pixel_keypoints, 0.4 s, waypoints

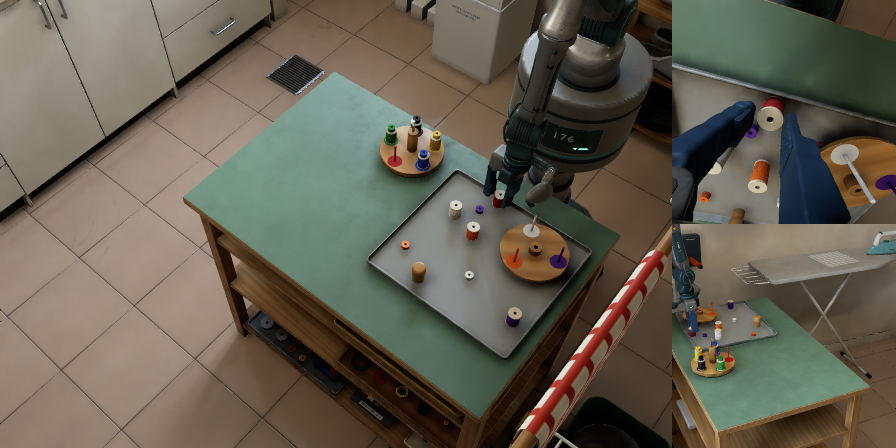R 426 -60 1824, -2 63 78, 73 54 -42, 37. Base. Camera 2331, -4 -58 -81

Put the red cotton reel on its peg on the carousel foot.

R676416502659458501673470504 B500500500
